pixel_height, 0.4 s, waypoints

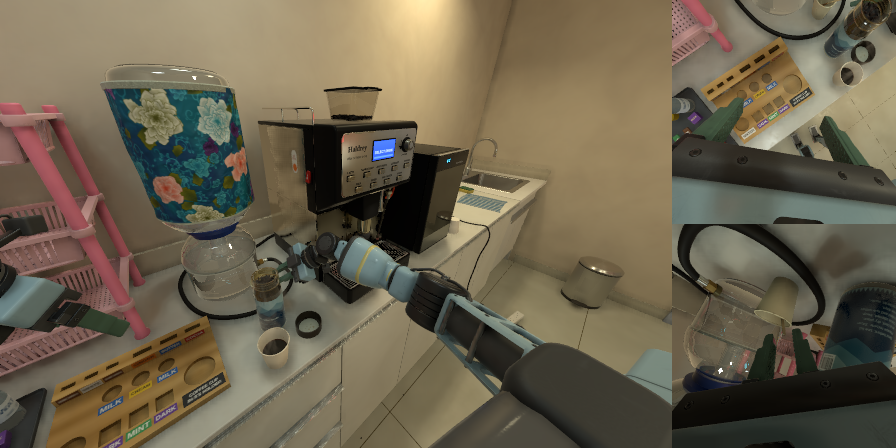R -185 469 560, -82 56 5, 30 51 -81, 23. L -375 283 232, 5 90 42, 99 1 -14, 100. Base. Head -26 27. Camera 574, 0 45 89, 100 0 0

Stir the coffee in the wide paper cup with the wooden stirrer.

R270279086493503511500 L084322290500500498500 B500500500 E505501
